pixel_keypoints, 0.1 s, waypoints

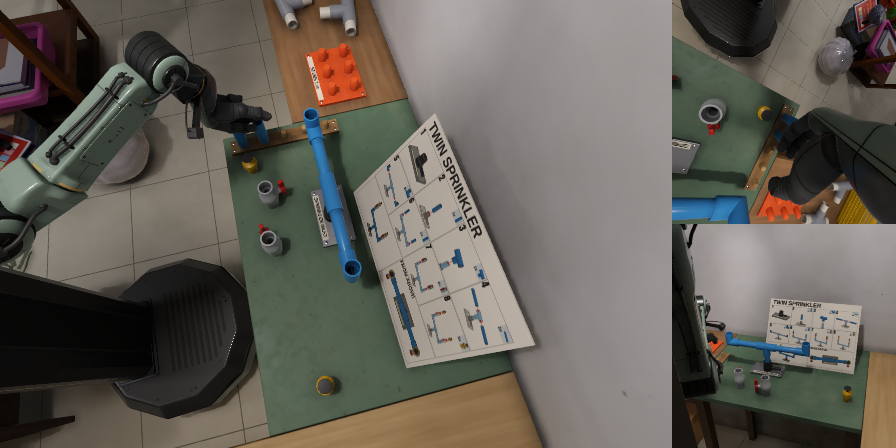R -175 -230 791, 76 -2 65, -65 1 76, 42, tips 19 26 149, 30 87 150, 8 87 150, -13 49 80. Base. Camera 821, -2 -35 -94

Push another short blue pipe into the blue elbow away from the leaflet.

R362318490421342511402344506t500499500i500500500m500500500r500500500 B500500500
